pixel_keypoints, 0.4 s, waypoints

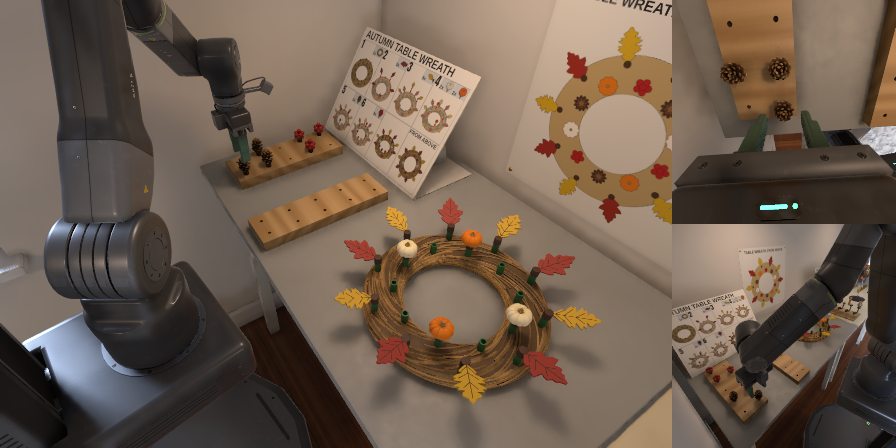R -230 -176 982, 3 74 68, 52 57 -64, 45. Base. Camera 618, -3 -74 -67

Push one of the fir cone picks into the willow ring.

R399346529403403526413421527 B500500500
